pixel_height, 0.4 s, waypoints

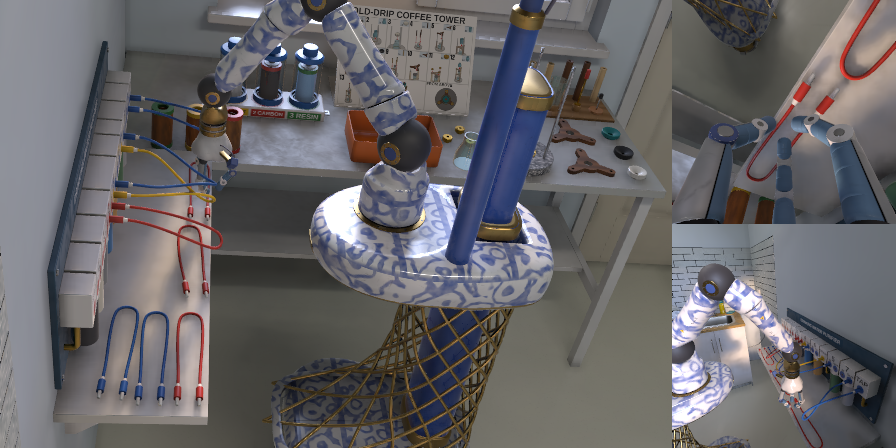R -123 1196 1713, 2 100 1, -99 2 -12, 22, tips 0 -19 147, 16 9 147, -16 10 147. Base. Camera 1253, 9 59 80, 99 -14 0

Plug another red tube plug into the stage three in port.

R206198020501502502499t500502500i500500500m501499500 B500500500
